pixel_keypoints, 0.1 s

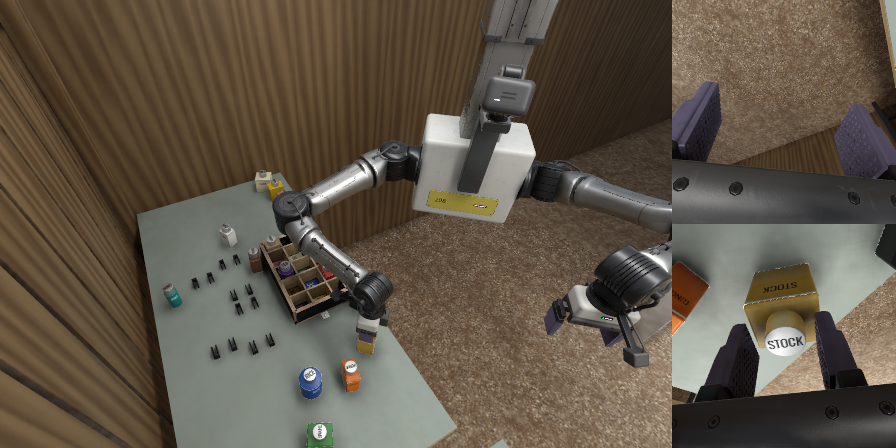R 89 284 950, 0 71 70, 29 -67 68, 48. L 478 208 687, 0 72 70, -97 -16 16, 94. Camera 961, 0 -72 -70

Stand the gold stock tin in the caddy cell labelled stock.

R534621507530663521533649492 L774604500709647500772665500
